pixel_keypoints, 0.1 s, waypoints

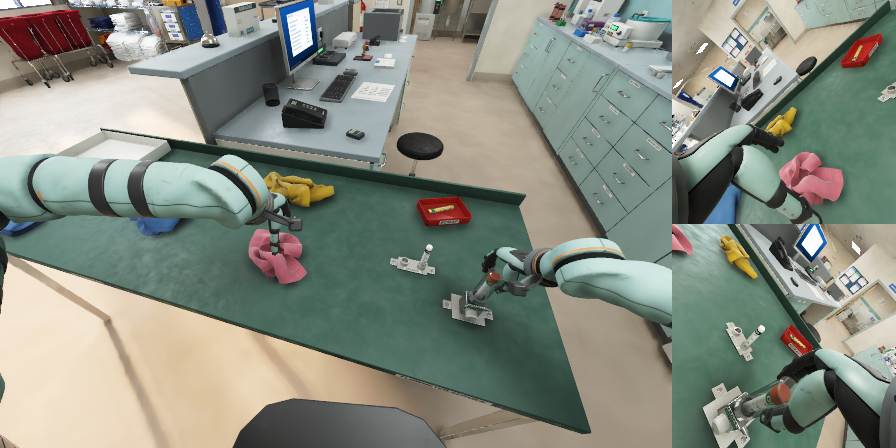R 345 119 547, 1 71 71, -1 -71 71, 38, tips 13 14 104, 18 65 106, 3 65 105. L -112 13 505, 0 69 72, -7 72 -69, 81, tips 13 10 103, 18 -89 104, 3 -89 105. Base. Camera 641, 0 -69 -72

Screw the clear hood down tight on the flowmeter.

R685525501671593507643563498t500498500i500501500m500501500 L433436501438538500449482500 B501501500
